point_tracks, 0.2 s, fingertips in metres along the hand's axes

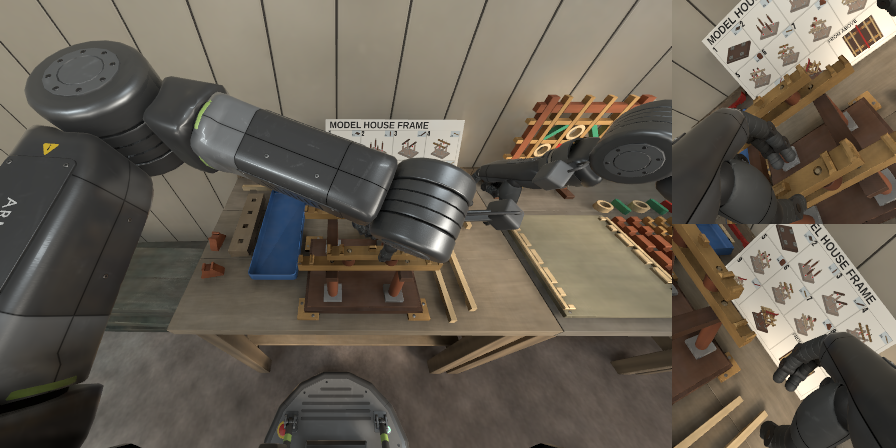R 290 -29 457, 0 66 75, -42 -68 60, 38, tips 15 20 125, 24 74 125, 6 73 126, -10 40 66, -21 39 59. L 81 37 409, -1 65 76, 3 76 -65, 33, tips 15 -23 124, 24 -71 126, 7 -71 126, -10 -40 65, -21 -39 57. Base. Head 0 45. Camera 1348, 0 -66 -75
0: (511.6, 157.2, 0.367)
1: (488.7, 218.6, 0.440)
2: (465.9, 200.1, 0.475)
3 thumb: (0.015, 0.020, 0.125)
4 index: (0.024, 0.074, 0.125)
5 middle: (0.006, 0.073, 0.126)
6 ring: (-0.010, 0.040, 0.066)
7 little: (-0.021, 0.039, 0.059)
10: (393.5, 194.0, 0.318)
11: (382.0, 255.6, 0.392)
12: (377.3, 231.9, 0.427)
13 thumb: (0.015, -0.023, 0.124)
14 index: (0.024, -0.071, 0.126)
15 middle: (0.007, -0.071, 0.126)
16 ring: (-0.010, -0.040, 0.065)
17 little: (-0.021, -0.039, 0.057)
base: (0.000, 0.000, 0.000)
head: (0.000, 0.786)

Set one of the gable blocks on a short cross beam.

0: (511.8, 157.3, 0.367)
1: (488.9, 218.7, 0.440)
2: (466.1, 200.2, 0.475)
4 index: (0.024, 0.073, 0.125)
6 ring: (-0.010, 0.041, 0.066)
10: (376.3, 178.1, 0.307)
11: (367.7, 244.7, 0.380)
12: (364.1, 221.2, 0.415)
13 thumb: (0.015, -0.023, 0.125)
14 index: (0.023, -0.071, 0.126)
15 middle: (0.007, -0.071, 0.125)
16 ring: (-0.010, -0.040, 0.066)
17 little: (-0.020, -0.038, 0.059)
head: (-0.001, 0.783)
